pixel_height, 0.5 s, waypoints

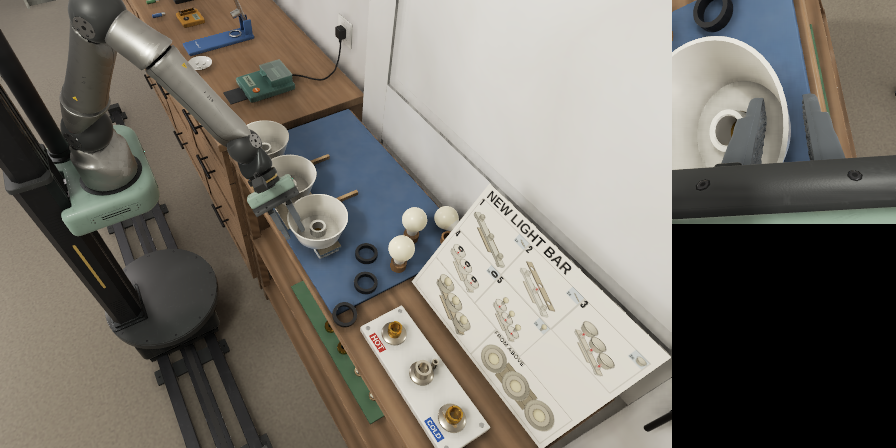R -95 869 671, 46 74 -48, -87 29 -39, 28. Base. Camera 953, 0 78 62, 100 -1 0

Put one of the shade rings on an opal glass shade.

R285210129500500501520
